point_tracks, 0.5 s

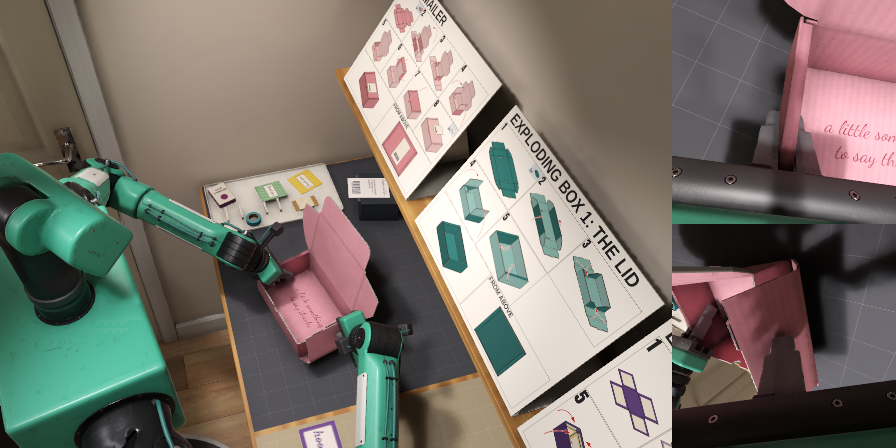R 16 252 1392, -32 12 94, 37 93 1, 0. L -129 126 1604, 47 31 83, 50 67 -54, 9. Base. Camera 1335, 4 -65 -76
0: (361.5, 338.6, 1.280)
1: (340.3, 331.4, 1.392)
2: (343.6, 339.7, 1.393)
10: (258.2, 259.6, 1.504)
11: (287.5, 275.8, 1.596)
12: (282.3, 267.7, 1.611)
base: (0.000, 0.000, 0.000)

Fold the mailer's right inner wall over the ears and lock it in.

0: (338.6, 296.7, 1.314)
1: (322.7, 300.2, 1.431)
2: (335.3, 324.8, 1.412)
10: (257.6, 261.9, 1.507)
11: (287.7, 277.3, 1.598)
12: (282.8, 269.6, 1.613)
